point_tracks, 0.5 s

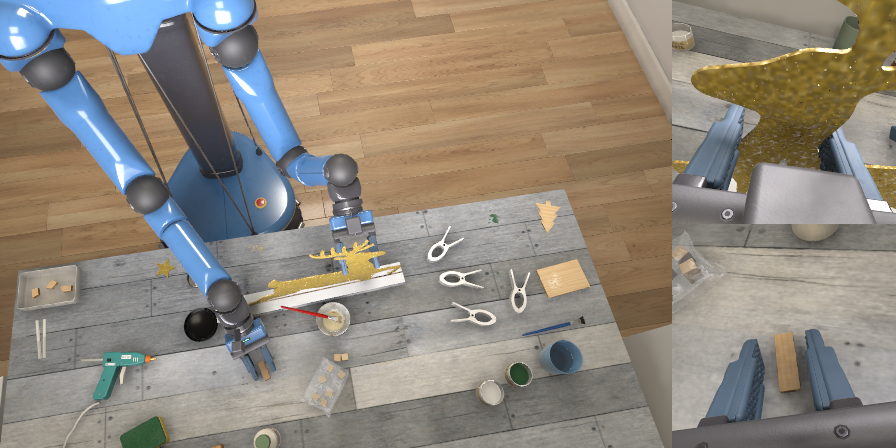R -180 361 1164, 35 87 33, -89 42 -16, 36. L 56 96 1074, 20 98 4, -98 20 -7, 63. Camera 1233, -1 -38 -92
0: (242.1, 329.9, 1.124)
1: (272.6, 363.2, 1.169)
2: (252.0, 373.8, 1.160)
10: (348.8, 213.7, 1.069)
11: (341.6, 268.9, 1.071)
12: (376.9, 261.3, 1.077)

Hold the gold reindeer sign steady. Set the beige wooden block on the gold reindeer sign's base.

0: (242.1, 329.9, 1.124)
1: (266.2, 366.5, 1.166)
2: (258.5, 370.5, 1.163)
10: (348.8, 213.8, 1.070)
11: (342.5, 268.7, 1.072)
12: (375.6, 261.6, 1.078)
